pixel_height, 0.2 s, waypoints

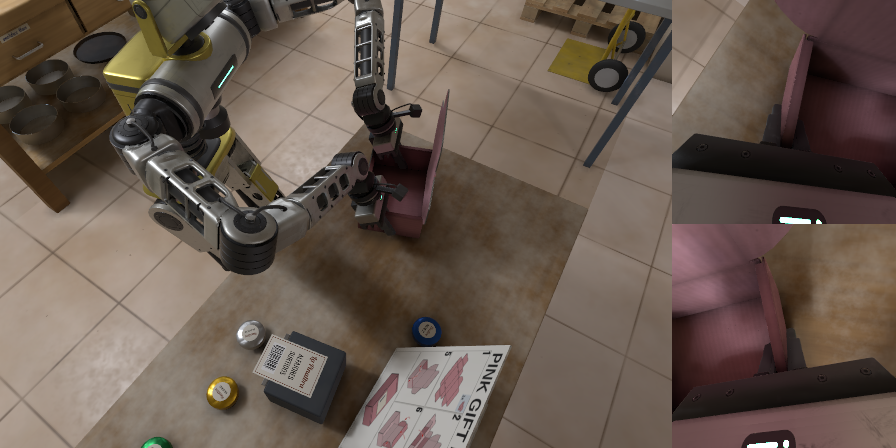R 106 825 554, 45 88 -11, -22 0 -97, 9. L 154 825 759, 46 88 -10, -22 0 -98, 9. Base. Camera 846, -2 82 57, 100 2 0

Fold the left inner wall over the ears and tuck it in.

R385225029500504498495 L400160027500504499495 B500500500
